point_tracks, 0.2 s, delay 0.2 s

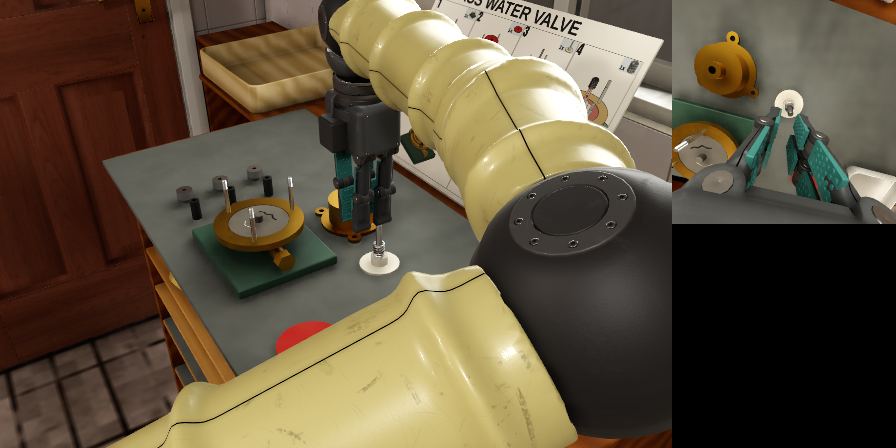R 35 -19 823, 4 84 54, 49 45 -75, 19. Camera 1405, -5 -84 -53
0: (361.5, 116.4, 0.758)
1: (355.4, 200.3, 0.837)
2: (372.2, 214.3, 0.808)

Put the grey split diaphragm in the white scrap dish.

0: (284.1, 82.5, 0.760)
1: (284.9, 168.9, 0.841)
2: (300.2, 182.7, 0.809)
